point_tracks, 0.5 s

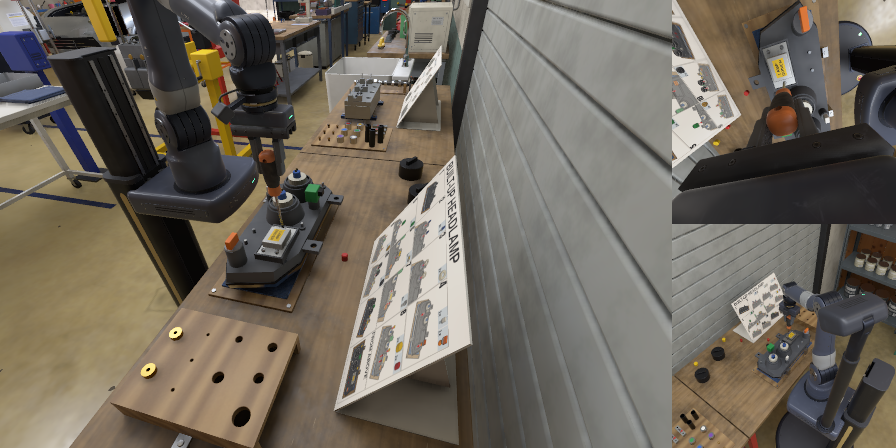R -131 -114 634, 3 78 62, -97 -13 21, 32. Base. Camera 1417, -3 -78 -63
0: (259.2, 106.4, 0.559)
1: (282.1, 167.6, 0.628)
2: (258.5, 165.4, 0.639)
base: (0.000, 0.000, 0.000)

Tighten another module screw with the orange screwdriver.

0: (257.2, 106.8, 0.562)
1: (270.0, 168.4, 0.631)
2: (267.0, 164.2, 0.645)
